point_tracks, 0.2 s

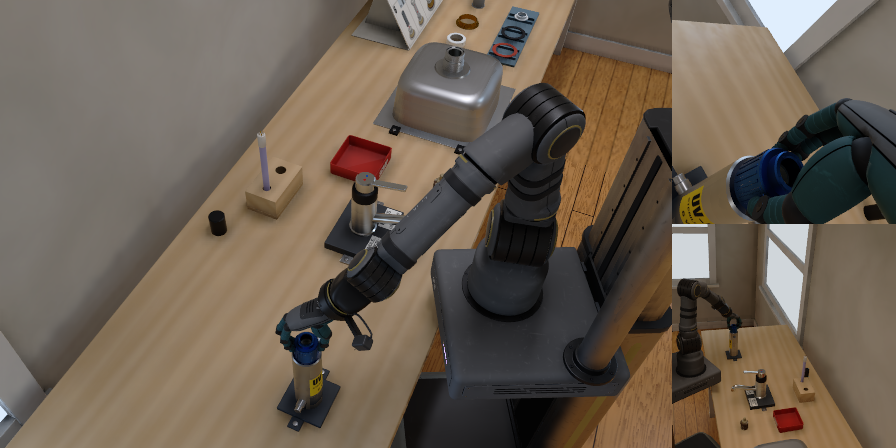R -50 200 1078, 1 67 75, -99 -7 7, 34, tips 13 15 104, 19 61 106, 4 62 105. Base. Camera 1138, 1 -66 -75
0: (301.3, 302.2, 0.988)
1: (320.9, 345.4, 1.076)
2: (288.4, 342.7, 1.080)
3: (0.013, 0.015, 0.104)
4: (0.019, 0.061, 0.106)
5: (0.004, 0.062, 0.105)
base: (0.000, 0.000, 0.000)

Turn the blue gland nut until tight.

0: (303.4, 302.2, 0.991)
1: (314.0, 350.7, 1.072)
2: (297.3, 336.6, 1.090)
3: (0.014, 0.035, 0.099)
4: (0.017, 0.044, 0.101)
5: (0.004, 0.050, 0.102)
base: (0.000, 0.000, 0.001)
